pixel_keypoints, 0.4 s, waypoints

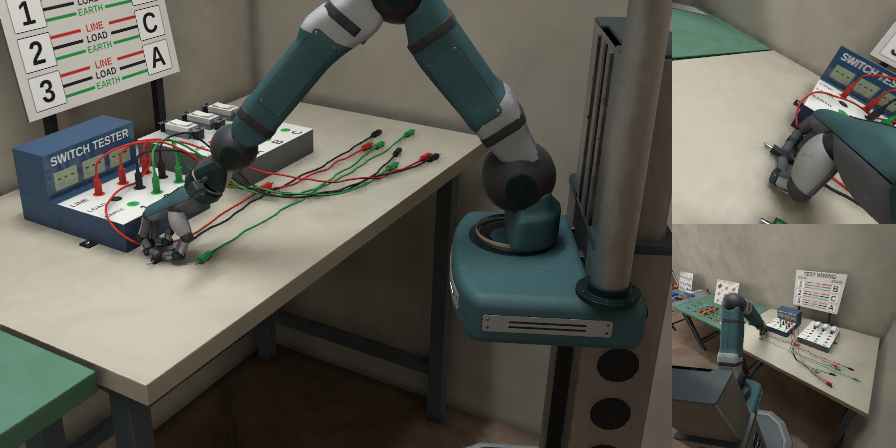R -290 64 1444, -10 98 16, -88 -17 44, 0, tips 18 35 105, 19 58 106, 6 43 68. Base. Camera 667, -1 -90 -43

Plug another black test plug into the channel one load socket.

R324402483325510491314506490t500503500i500496500m500500499 B500500500
